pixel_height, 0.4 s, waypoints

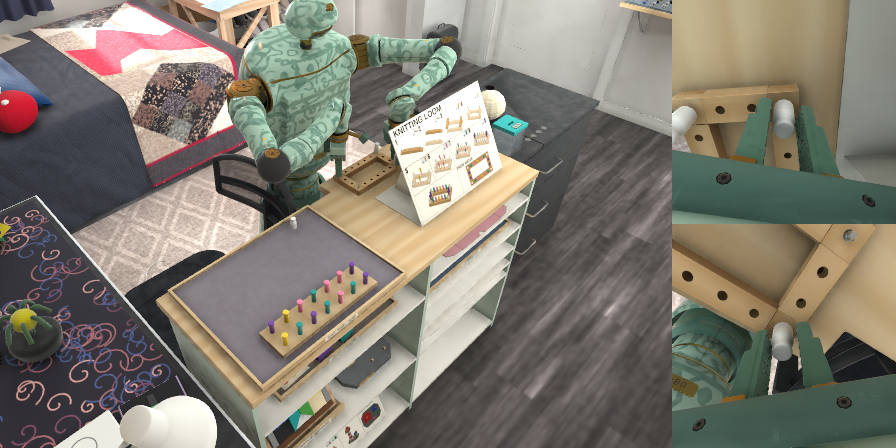R -9 1006 1376, 1 100 1, -2 1 -100, 24. L 183 1007 1437, 0 100 0, 44 0 -90, 24. Base. Camera 1050, -1 67 74, 100 2 0

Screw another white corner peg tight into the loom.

R338169044499407500500 L396157042500407500500 B500500500
